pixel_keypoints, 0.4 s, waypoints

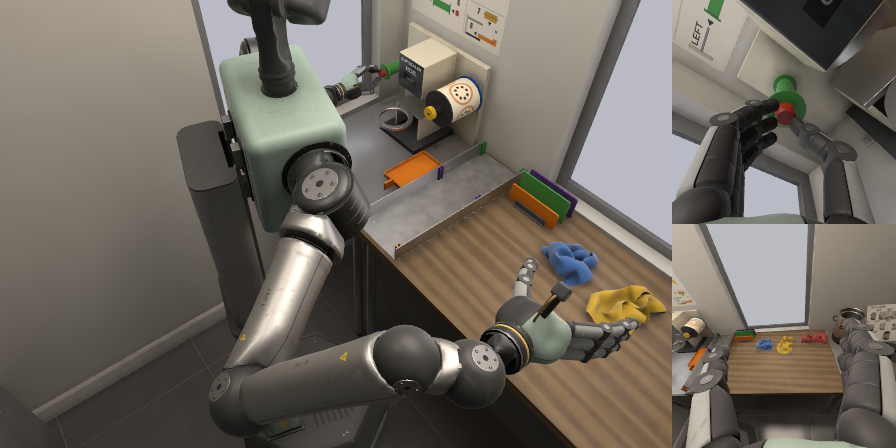R 330 106 747, 76 -27 59, 62 59 -52, 126, tips 0 -75 145, 23 74 147, 0 74 147, -23 74 147. L 142 -536 1935, 82 -46 36, 33 87 37, 13, tips 0 16 145, 23 -14 147, 0 -15 147, -23 -15 147. Base. Camera 1317, -4 -66 -75

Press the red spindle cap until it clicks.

R687664498 L515294503543281503540268503t500500500i500500500m500501500r500500500 B500500500
